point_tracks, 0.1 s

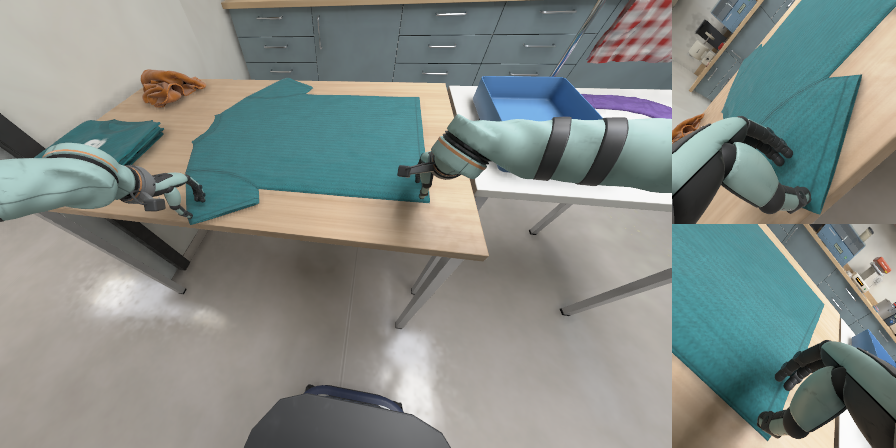R 195 -86 516, 5 58 81, 16 -81 57, 36, tips 12 15 104, 19 64 106, 3 63 105. L -324 -41 517, 5 58 81, -15 81 -57, 36, tips 12 -15 104, 18 -63 106, 3 -64 106. Base. Head 9 36. Camera 404, -5 -58 -81
0: (436.9, 139.1, 0.419)
1: (421.1, 194.5, 0.500)
2: (419.6, 176.9, 0.532)
3: (0.012, 0.015, 0.104)
4: (0.019, 0.064, 0.106)
5: (0.003, 0.063, 0.105)
10: (156.8, 163.1, 0.419)
11: (186.8, 214.5, 0.501)
12: (199.2, 195.9, 0.532)
13: (0.012, -0.015, 0.104)
14: (0.018, -0.063, 0.106)
15: (0.003, -0.064, 0.106)
base: (0.000, 0.000, 0.000)
head: (0.165, 0.636)

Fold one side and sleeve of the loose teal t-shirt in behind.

0: (436.1, 141.8, 0.423)
1: (420.6, 196.3, 0.505)
2: (419.2, 178.7, 0.536)
4: (0.018, 0.064, 0.106)
10: (158.7, 165.3, 0.423)
11: (188.3, 215.9, 0.504)
12: (200.3, 197.5, 0.536)
15: (0.003, -0.064, 0.105)
